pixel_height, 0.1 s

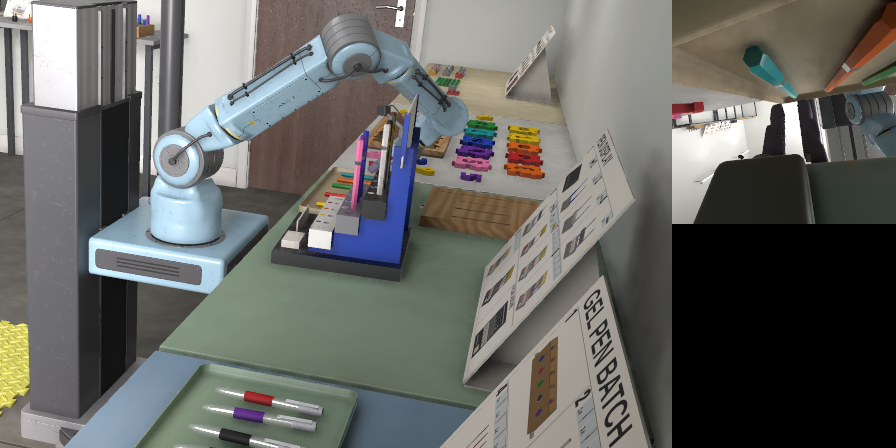R 132 456 1815, -70 69 20, -27 0 -96, 14. Base. Camera 494, 3 31 95, 100 -9 0

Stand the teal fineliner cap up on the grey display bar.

R374171023501499501500 B500500500
